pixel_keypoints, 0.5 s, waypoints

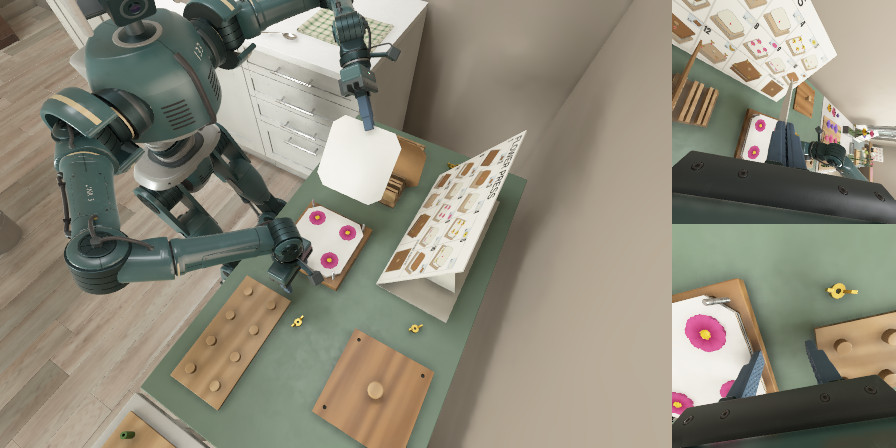R -101 133 856, 1 52 85, -50 74 -45, 58. L 76 -226 779, 23 96 14, -39 22 -89, 1. Base. Camera 1680, -1 -52 -85

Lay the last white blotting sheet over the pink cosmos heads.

R453546500467559500450597500 L497361602505431576506432568 B500500500
